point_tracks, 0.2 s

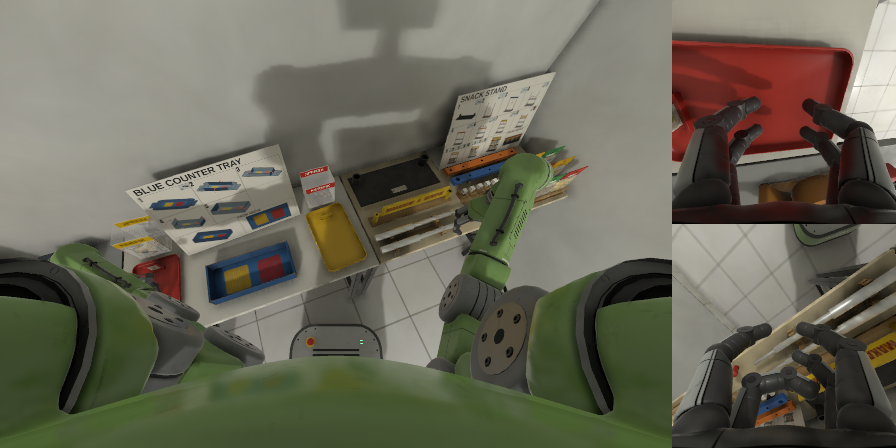R 399 14 731, 0 47 88, -97 -23 12, 26, tips 18 -21 146, 18 22 146, -18 17 145, -18 22 97. L -575 244 741, 5 61 79, 32 74 -59, 46, tips 19 27 146, 18 -34 149, -18 -35 149, -18 28 146. Base. Head 0 62. Camera 811, 0 -47 -88
0: (489.0, 206.4, 0.625)
1: (474.4, 229.3, 0.728)
2: (458.8, 225.7, 0.734)
3: (0.018, -0.021, 0.146)
4: (0.018, 0.022, 0.146)
5: (-0.018, 0.017, 0.145)
6: (-0.018, 0.022, 0.097)
10: (118.1, 286.7, 0.646)
11: (146.5, 312.5, 0.721)
12: (149.5, 292.4, 0.760)
13: (0.019, 0.027, 0.146)
14: (0.018, -0.034, 0.149)
15: (-0.018, -0.035, 0.149)
16: (-0.018, 0.028, 0.146)
base: (0.000, 0.000, 0.000)
head: (0.001, 1.079)

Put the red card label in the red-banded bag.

0: (489.1, 206.4, 0.625)
1: (474.5, 229.3, 0.728)
2: (458.7, 225.7, 0.734)
3: (0.018, -0.020, 0.146)
4: (0.018, 0.021, 0.147)
5: (-0.017, 0.016, 0.144)
10: (110.6, 273.4, 0.634)
11: (142.0, 295.6, 0.723)
12: (143.2, 276.4, 0.752)
13: (0.019, 0.028, 0.146)
14: (0.018, -0.029, 0.147)
15: (-0.018, -0.029, 0.147)
